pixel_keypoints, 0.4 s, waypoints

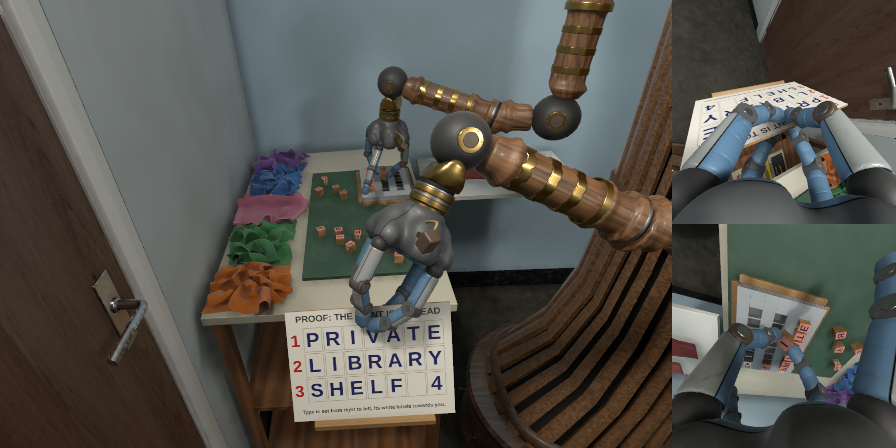R 151 -166 1312, -1 76 65, -88 -31 36, 19, tips 0 -19 179, 137 0 165, 0 19 179, -138 0 164. L 49 137 612, -44 89 11, -66 -24 -71, 4, tips 0 12 175, 11 0 175, 0 -12 176, -11 -1 176. Base. Camera 1484, -8 -83 -55

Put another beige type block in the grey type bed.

R551357561549406566543405555t500503499i500500500m500496499r500500500 L570529500528637503536639497t495479485i465481469m517538465r534516471 B500500500
